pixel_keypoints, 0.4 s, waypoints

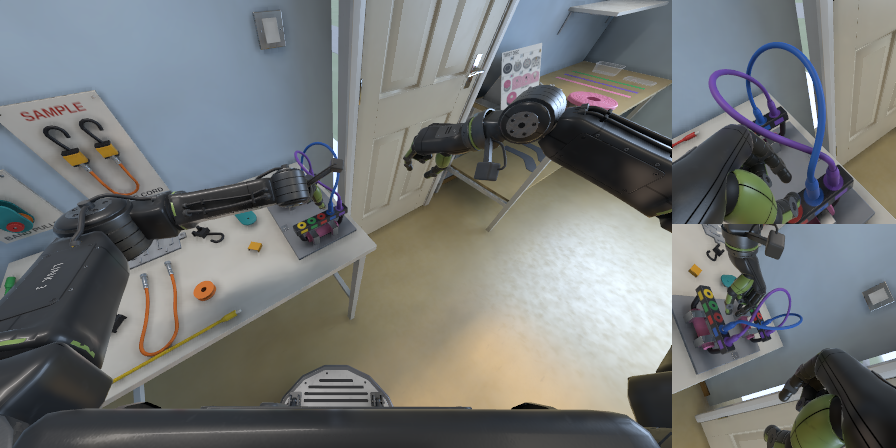R 198 -128 531, 4 35 94, -87 -45 20, 16, tips 15 25 124, 15 69 125, 6 44 74, -10 40 66, -22 39 59. L -43 -61 651, 35 47 81, 34 74 -58, 3, tips 16 -34 123, 16 -61 123, 7 -44 73, -10 -40 65, -21 -39 59. Base. Head 0 50. Camera 1386, 0 -64 -77

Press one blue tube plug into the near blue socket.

R601364499588422501576415498t500500500i499500500m500500500r500501499l500500500 L475427517495472510491461519t499507502i498494502m500500501r500500500l500500501 B500500500
